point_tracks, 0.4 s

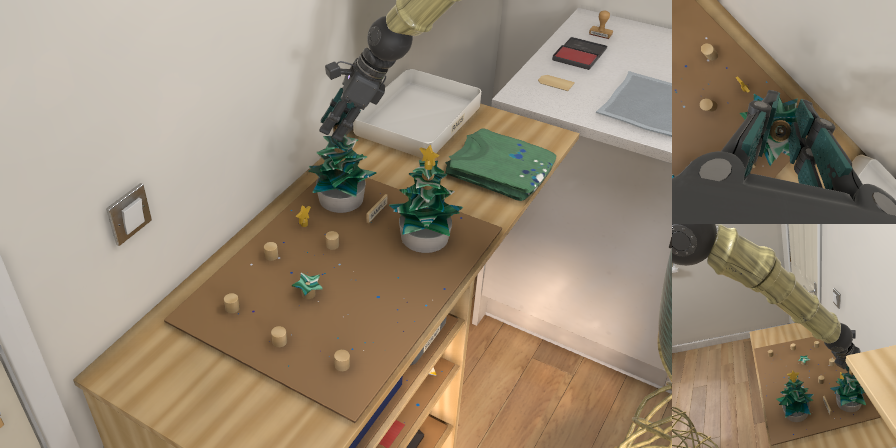R -4 -209 1691, -47 65 60, 6 -66 75, 23. Camera 1151, -3 -76 -65
0: (361.1, 80.6, 1.618)
1: (332.7, 129.4, 1.674)
2: (334.0, 117.9, 1.707)

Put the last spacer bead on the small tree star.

0: (361.3, 86.4, 1.627)
1: (332.8, 136.8, 1.678)
2: (334.5, 121.3, 1.721)
